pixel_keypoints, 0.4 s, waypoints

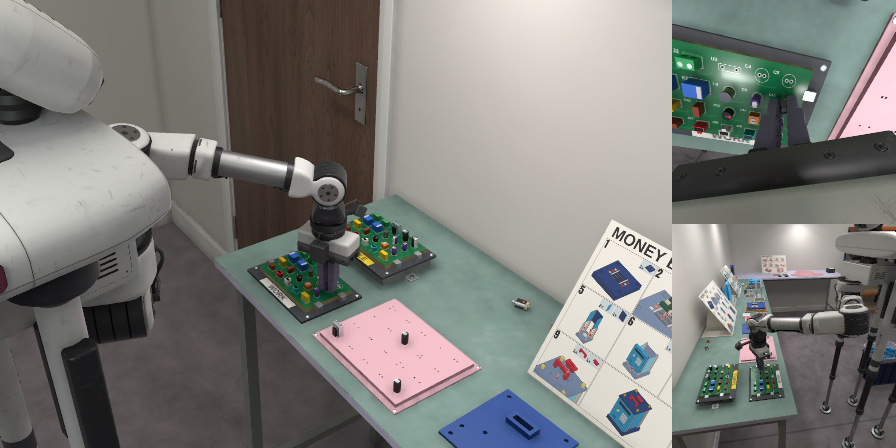R -15 117 1552, -1 85 53, 87 27 -42, 9. Base. Camera 953, 1 -85 -53

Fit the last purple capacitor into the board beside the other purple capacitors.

R492512501483585502500594499 B500500500
